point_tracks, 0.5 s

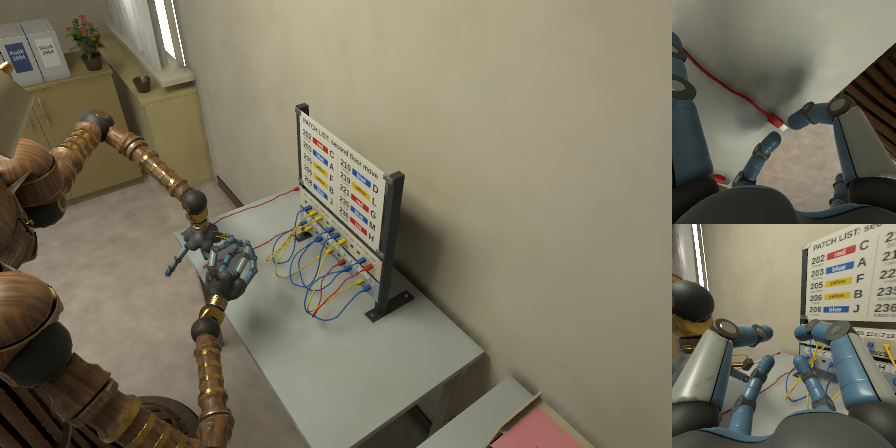R -304 75 1477, 25 -83 50, 73 50 46, 50, tips 0 -35 179, 34 0 179, 0 35 179, -35 0 179. L -468 141 1711, -1 76 65, 50 57 -65, 21, tips 0 21 162, 146 0 157, 0 -20 162, -146 0 158. Base. Camera 2049, 2 -76 -65
0: (225.5, 280.1, 1.417)
1: (230.2, 241.1, 1.461)
2: (248.5, 251.7, 1.493)
3: (0.000, -0.035, 0.179)
4: (0.034, 0.000, 0.179)
5: (0.000, 0.035, 0.179)
6: (-0.035, 0.000, 0.179)
10: (202.2, 237.2, 1.633)
11: (209.8, 264.7, 1.698)
12: (206.1, 257.8, 1.725)
13: (0.000, 0.021, 0.162)
14: (0.146, 0.000, 0.157)
15: (0.000, -0.020, 0.162)
16: (-0.146, 0.000, 0.158)
base: (0.000, 0.000, 0.000)

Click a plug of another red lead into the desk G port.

0: (231.0, 281.0, 1.415)
1: (233.0, 241.9, 1.458)
2: (251.2, 251.5, 1.493)
10: (202.3, 238.5, 1.648)
11: (209.7, 265.7, 1.714)
12: (205.8, 258.8, 1.740)
